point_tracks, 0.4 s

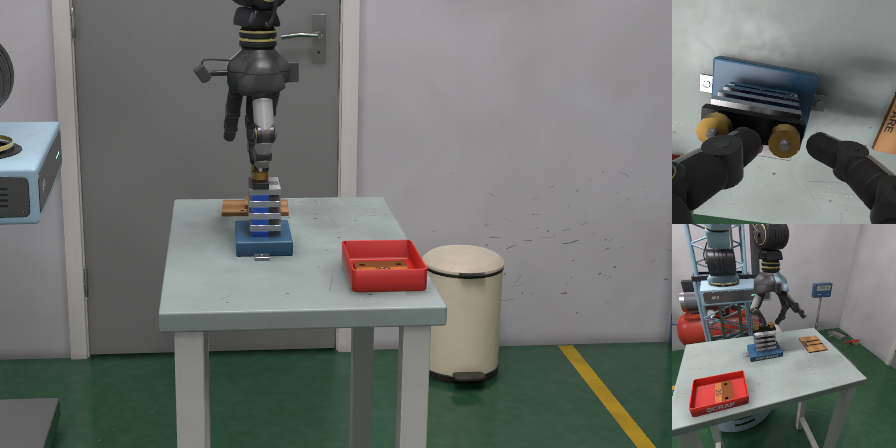R -126 -111 1823, -1 96 27, -23 -27 94, 35, tips 0 -30 176, 30 125 157, 0 28 178, -30 124 157. Camera 533, 1 -96 -27
0: (257.2, 81.4, 1.790)
1: (260.4, 158.5, 1.797)
2: (254.9, 151.5, 1.848)
3: (0.000, -0.030, 0.176)
4: (0.030, 0.125, 0.157)
5: (0.000, 0.028, 0.178)
6: (-0.030, 0.124, 0.157)

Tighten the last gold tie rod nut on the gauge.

0: (257.1, 82.6, 1.791)
1: (269.7, 158.6, 1.806)
2: (245.5, 153.6, 1.840)
3: (0.000, -0.030, 0.175)
5: (0.000, 0.028, 0.177)
6: (-0.030, 0.124, 0.158)
